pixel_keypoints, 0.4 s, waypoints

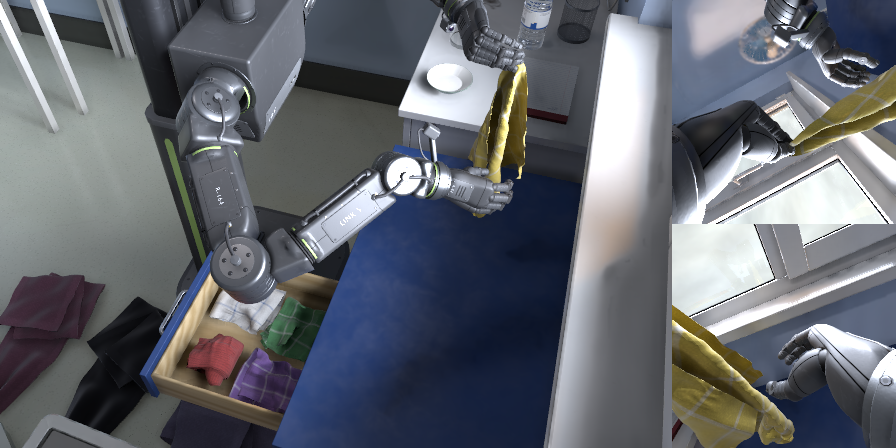R 282 -80 1168, 62 -20 76, 72 52 -46, 34, tips 13 16 105, 18 63 105, 3 63 105, -11 63 102, -23 64 92. L 286 -259 1070, 86 51 -6, 45 -69 56, 0, tips 12 -35 105, 16 -42 105, 2 -38 106, -10 -38 102, -23 -40 91. Base. Camera 1217, -3 -64 -77

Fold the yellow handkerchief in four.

R625448500t500500500m500500500l500501500 L611206501t503478490i500514494m502507496r500499500l500500500 B500500500
